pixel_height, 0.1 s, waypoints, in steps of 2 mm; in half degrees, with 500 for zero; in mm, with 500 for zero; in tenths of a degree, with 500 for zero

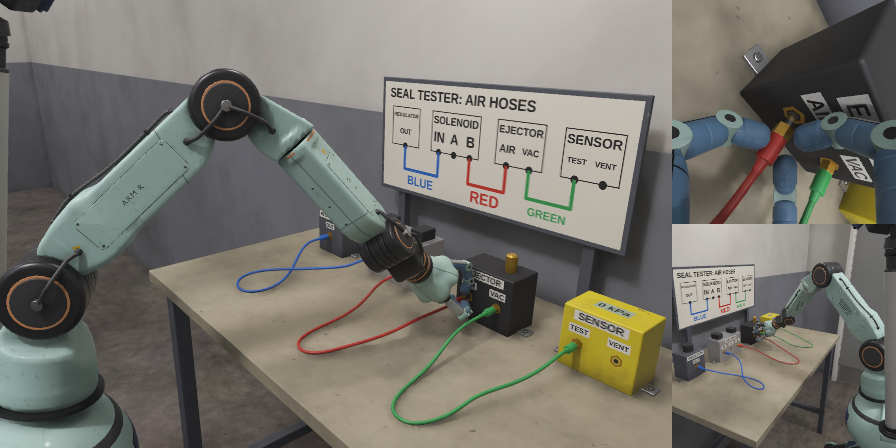R 247 486 974, 65 62 43, 74 -39 -55, 20, tips 0 -20 132, 14 8 132, -15 9 132. Base. Camera 1388, 0 32 95, 100 0 0

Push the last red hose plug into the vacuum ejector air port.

R457301450504495495501t500501500i502501500m500500500 B500500500
